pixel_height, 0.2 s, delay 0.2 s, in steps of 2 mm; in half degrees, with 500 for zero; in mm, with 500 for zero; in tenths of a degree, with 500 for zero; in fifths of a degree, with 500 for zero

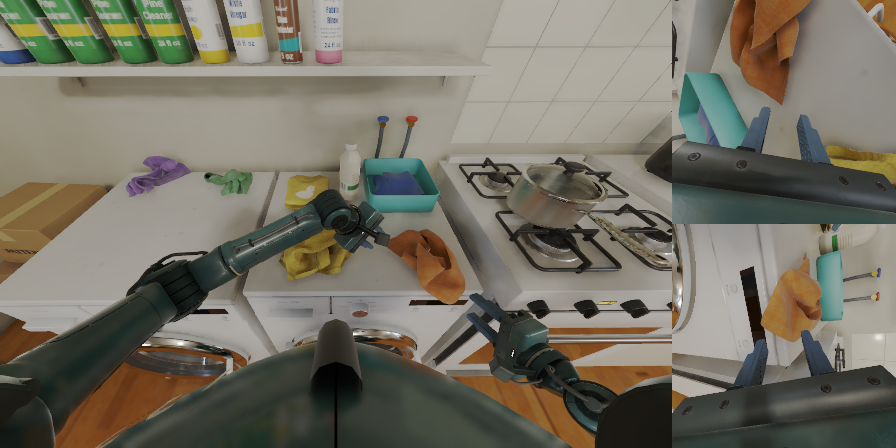R 308 481 217, -24 41 88, -10 -91 40, 44. L 102 444 391, 52 78 34, -64 63 -44, 36. Base. Head 0 45. Camera 1358, 0 71 71, 100 0 0

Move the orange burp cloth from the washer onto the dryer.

L382238451502504498500 B500500500
